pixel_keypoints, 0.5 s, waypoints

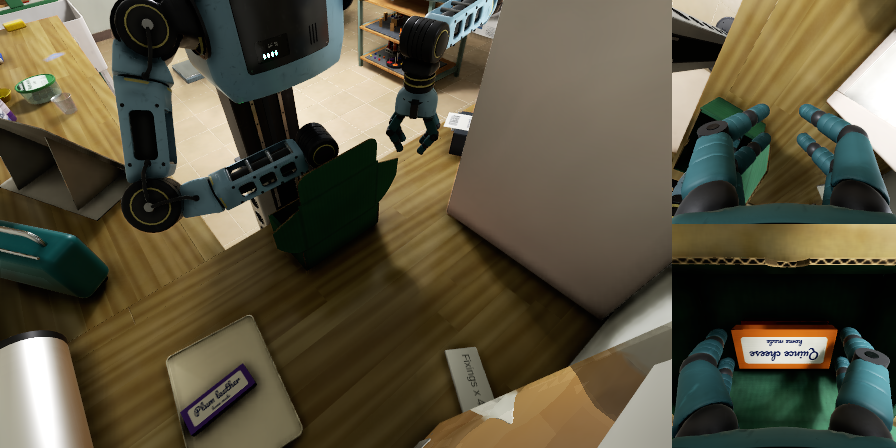R -22 -7 820, 7 65 76, 78 -51 37, 112, tips 19 -67 130, 19 66 131, -19 67 130, -19 -67 130. L 171 -185 774, 7 64 76, 96 17 -23, 30, tips 18 23 131, 19 -23 131, -19 -23 131, -19 23 131. Base. Camera 656, -6 -65 -76

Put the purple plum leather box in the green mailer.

R472404403455490412502447417t500501500i500500500m500499500r500500500 L580303500587379499561375501t500500500i500500500m500500500r500500500 B500500500
